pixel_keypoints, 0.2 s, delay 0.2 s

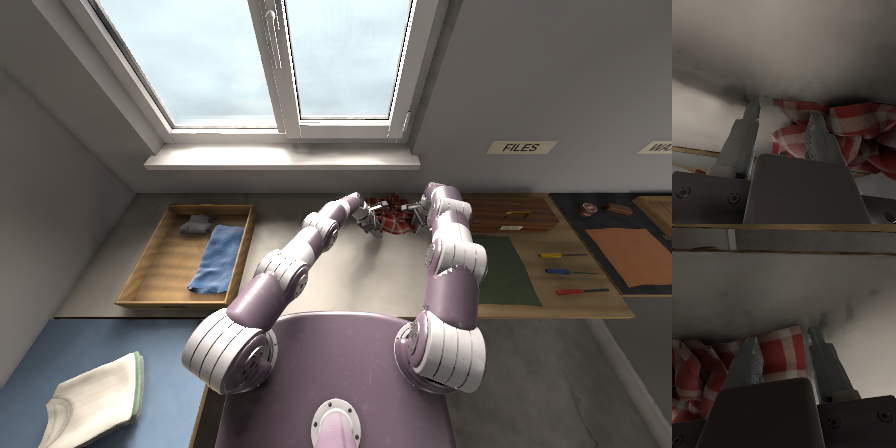R 361 14 998, 0 58 81, 20 80 -57, 44. L 186 30 983, 54 48 69, 1 -82 57, 44. Base. Head 0 55. Camera 1647, 0 -57 -82

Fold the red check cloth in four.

R587480506576497506581514506 L530490505541501505543519505
